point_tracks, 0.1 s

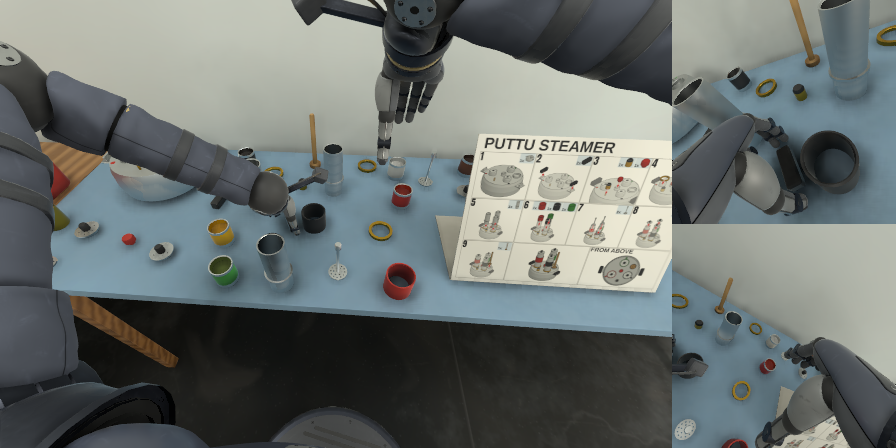R 79 -137 413, 0 66 75, 25 -73 64, 96, tips 15 -12 123, 21 106 124, 4 106 125, -13 107 122, -28 104 102. L -113 -15 682, 16 60 79, 39 70 -61, 72, tips 15 -3 125, 24 -90 126, 6 -90 125, -10 -40 66, -22 -39 60. Base. Head 14 49. Camera 529, 0 -66 -75
0: (401.9, 40.4, 0.322)
1: (382.0, 154.5, 0.376)
2: (391.7, 114.4, 0.449)
3: (0.015, -0.012, 0.123)
4: (0.021, 0.106, 0.124)
5: (0.004, 0.106, 0.125)
6: (-0.013, 0.107, 0.122)
7: (-0.028, 0.104, 0.102)
10: (273.6, 182.8, 0.588)
11: (295.3, 230.0, 0.655)
12: (284.7, 205.0, 0.710)
13: (0.015, -0.003, 0.125)
14: (0.024, -0.090, 0.126)
15: (0.006, -0.090, 0.125)
16: (-0.010, -0.040, 0.066)
17: (-0.022, -0.039, 0.060)
base: (0.000, 0.000, 0.000)
head: (0.250, 0.853)

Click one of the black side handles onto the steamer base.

0: (401.9, 40.4, 0.322)
1: (382.0, 154.6, 0.375)
2: (391.7, 114.4, 0.449)
10: (273.8, 184.3, 0.591)
11: (295.4, 231.1, 0.658)
12: (284.9, 206.0, 0.714)
15: (0.006, -0.089, 0.125)
17: (-0.021, -0.039, 0.060)
